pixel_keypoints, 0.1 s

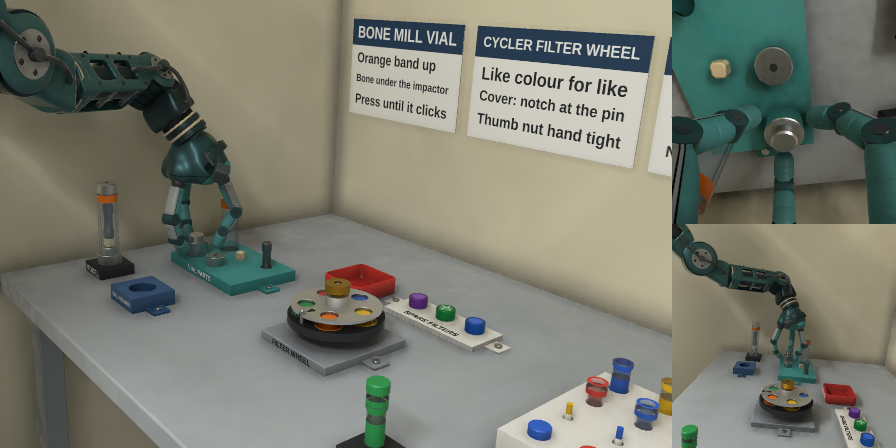R -211 22 1094, -5 96 28, -100 -3 -5, 44, tips 0 -30 152, 26 15 152, -26 15 152. Camera 1230, 5 -96 -28

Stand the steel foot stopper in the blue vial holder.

R360406501380523500342521501t500503500i497498500m503498500
